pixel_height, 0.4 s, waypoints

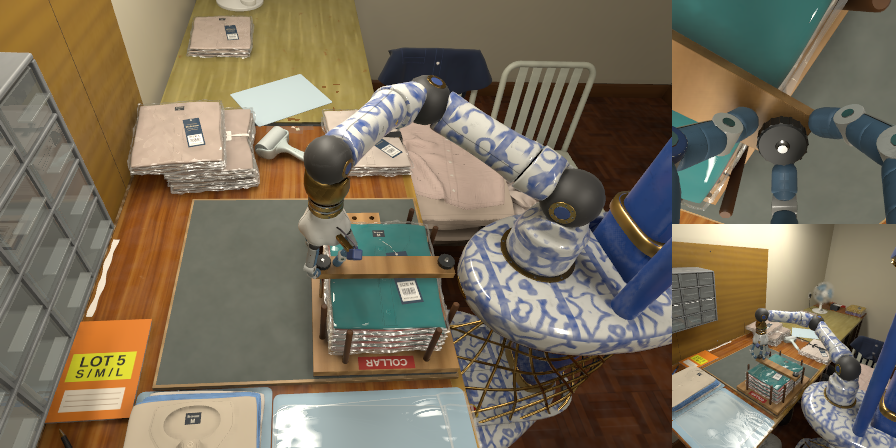R 11 691 523, 0 100 -1, -100 0 -7, 38, tips 0 -27 147, 23 13 146, -23 14 147. Base. Camera 856, 4 74 67, 100 -5 0

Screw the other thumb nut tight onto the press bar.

R322260164500443500501t500500500i500500500m500500500
